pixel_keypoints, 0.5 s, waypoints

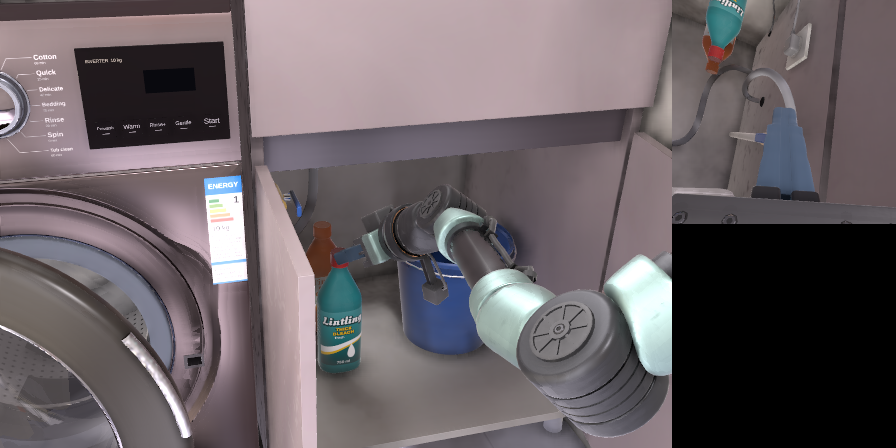R 12 46 978, -48 22 85, -78 35 -53, 0. Camera 973, 0 -90 -44

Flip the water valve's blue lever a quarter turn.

R511470566479464562468469565
